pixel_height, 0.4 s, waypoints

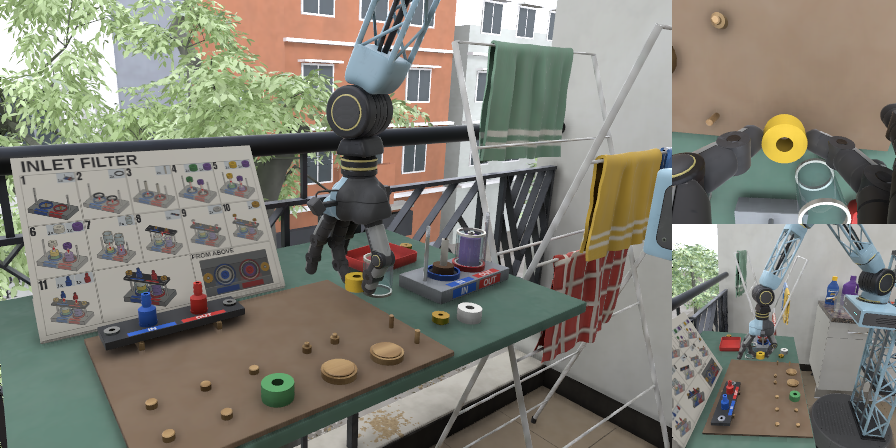R 42 314 800, 1 100 0, -61 1 79, 35, tips 0 -30 175, 30 96 176, 0 29 178, -30 95 177. Base. Camera 386, 0 27 96, 100 -2 0

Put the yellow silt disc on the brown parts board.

R354290044500500501486t500511497i500500500m500482495r500500500 B500500500
